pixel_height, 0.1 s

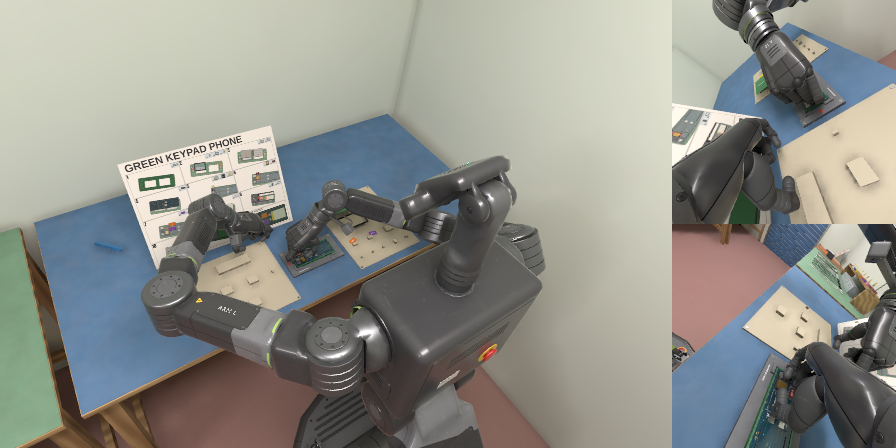R -11 1004 762, 2 100 -2, -86 0 -52, 6, tips 18 32 106, 18 61 108, 6 44 66, -10 42 59, -21 40 54. L -154 983 785, 0 100 0, -79 0 -61, 29, tips 16 -16 107, 16 -78 108, 6 -44 74, -10 -40 66, -22 -39 60. Base. Camera 1015, 6 74 67, 100 -9 0

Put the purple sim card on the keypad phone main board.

R302254027t500500500i500500500m500499505r500499505l500499504 L252245032500500500501t500499500i500500500m500500500r500500500l500500500 B500500500
